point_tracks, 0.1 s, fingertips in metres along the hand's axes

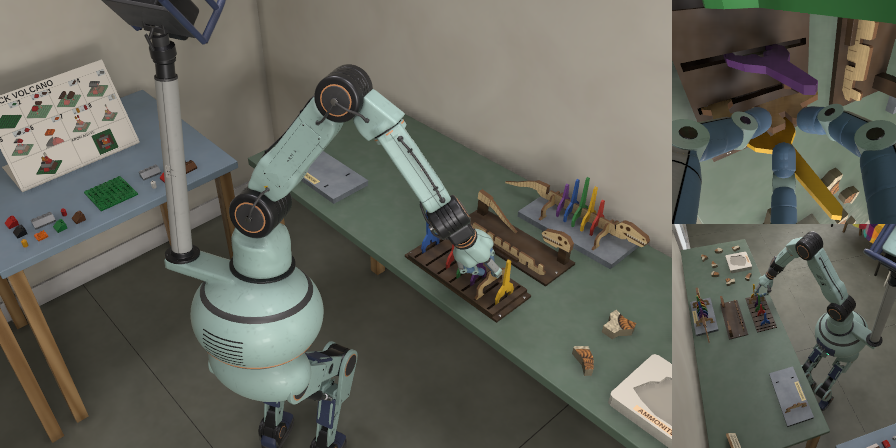R 368 106 1738, 49 48 72, 86 -41 -31, 22, tips 0 -19 146, 17 10 147, -17 10 147. Base. Camera 1282, -5 -77 -64
0: (469.2, 243.8, 1.652)
1: (479.0, 270.1, 1.745)
2: (495.1, 263.2, 1.732)
3 thumb: (0.000, -0.019, 0.146)
4 index: (0.017, 0.010, 0.147)
5 middle: (-0.017, 0.010, 0.147)
base: (0.000, 0.000, 0.000)

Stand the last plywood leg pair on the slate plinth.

0: (469.1, 248.3, 1.661)
1: (479.0, 274.1, 1.754)
2: (494.8, 267.4, 1.741)
4 index: (0.016, 0.009, 0.147)
5 middle: (-0.016, 0.009, 0.147)
